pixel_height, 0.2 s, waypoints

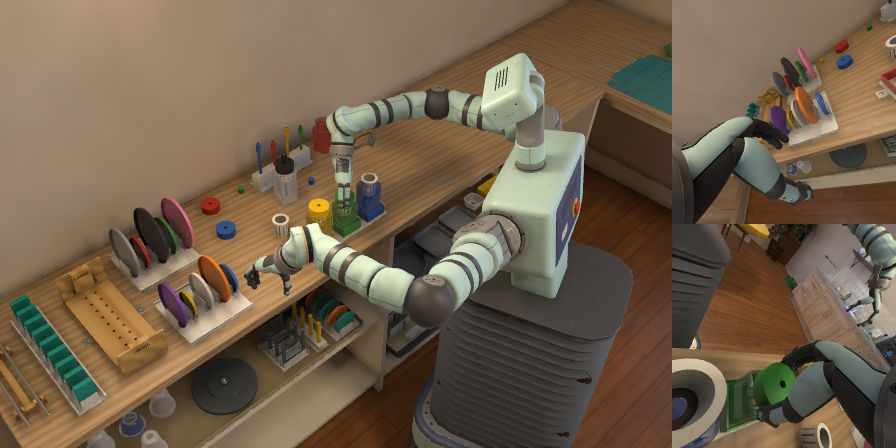R 23 1247 1452, 0 100 0, -9 0 -100, 51, tips 13 6 104, 20 69 105, 6 69 106. L -143 1160 1049, 0 100 0, 94 0 -34, 60, tips 13 -3 104, 20 -75 105, 6 -76 105. Base. Camera 1361, 0 68 73, 100 0 0

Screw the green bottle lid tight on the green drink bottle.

R344197113500542500483t502522498i499492499m500492498 L270286201500500500501t500500500i500500500m500499500 B500500500
